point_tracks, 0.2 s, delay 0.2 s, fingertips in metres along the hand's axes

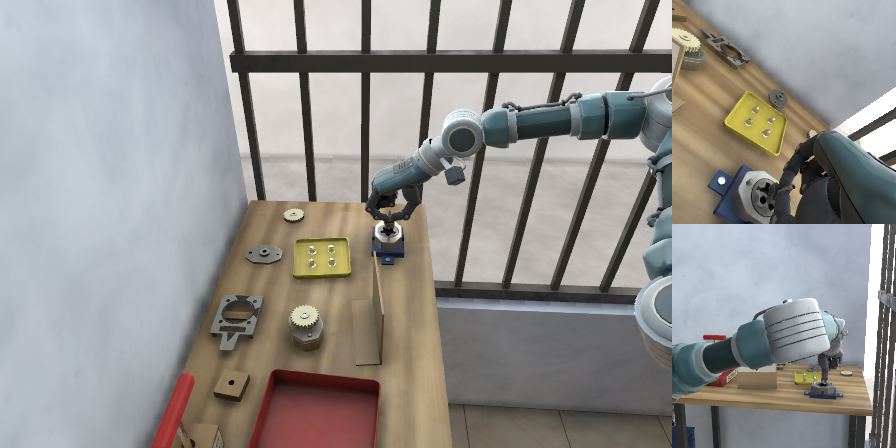R 102 -7 941, -6 78 62, -100 -10 2, 0, tips 17 36 106, 20 54 108, 6 45 63, -10 43 56, -22 41 51. Base. Camera 621, -3 -80 -60
0: (395.3, 167.7, 0.866)
1: (391.8, 220.1, 0.940)
2: (381.7, 219.1, 0.941)
3 thumb: (0.017, 0.036, 0.106)
4 index: (0.020, 0.054, 0.108)
5 middle: (0.006, 0.045, 0.063)
6 ring: (-0.010, 0.043, 0.056)
7 little: (-0.022, 0.041, 0.051)
base: (0.000, 0.000, 0.000)

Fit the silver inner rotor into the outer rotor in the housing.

0: (393.8, 168.0, 0.867)
1: (390.5, 220.4, 0.941)
2: (380.3, 219.4, 0.942)
3 thumb: (0.018, 0.042, 0.104)
4 index: (0.020, 0.047, 0.104)
7 little: (-0.021, 0.042, 0.052)
